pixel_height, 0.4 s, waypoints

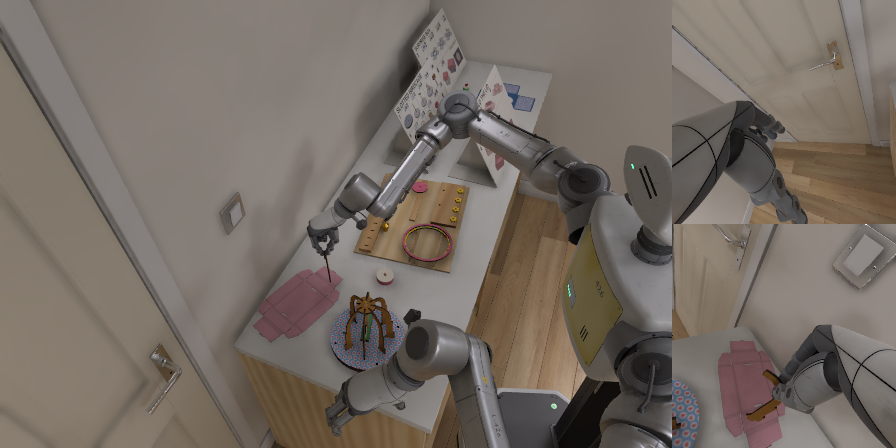R -112 1082 919, -3 100 -6, -100 -3 -5, 0, tips 17 43 133, 18 57 135, 7 48 68, -12 47 60. L -7 895 377, 0 100 0, 98 0 22, 104, tips 9 10 133, 25 -112 135, 6 -113 135, -11 -113 131. Base. Camera 1310, -5 73 69, 100 7 0

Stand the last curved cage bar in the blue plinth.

R329263231498449500501t502525489i505474487m500499500r500499500 L366408414 B500500500
